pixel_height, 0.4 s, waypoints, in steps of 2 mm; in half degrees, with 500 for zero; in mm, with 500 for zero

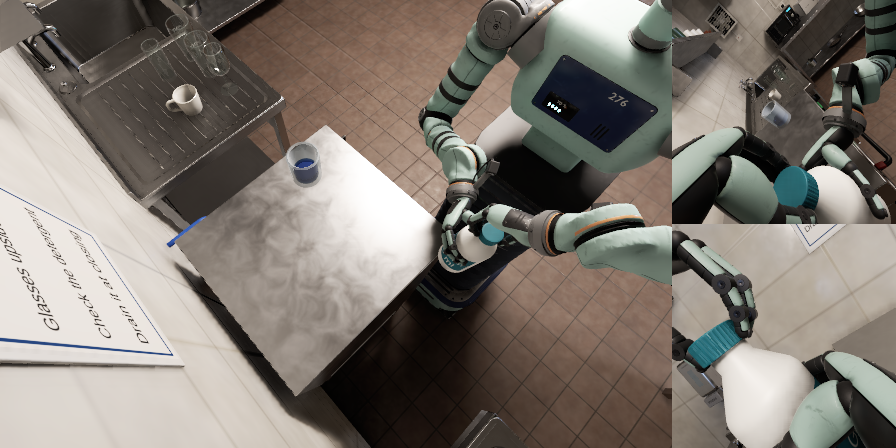R 248 675 219, 46 13 -88, -89 -1 -46, 63, tips 10 -8 103, 17 69 105, 3 66 107. L 247 593 227, -4 100 3, 79 4 -62, 31, tips 13 -12 105, 17 -57 106, 3 -54 105. Camera 1891, -4 92 39, 100 4 0

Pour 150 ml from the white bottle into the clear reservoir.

R473251609500501500485t499509501i500476495m501486496 L493227663500499500485t502470492i500521492m501509496
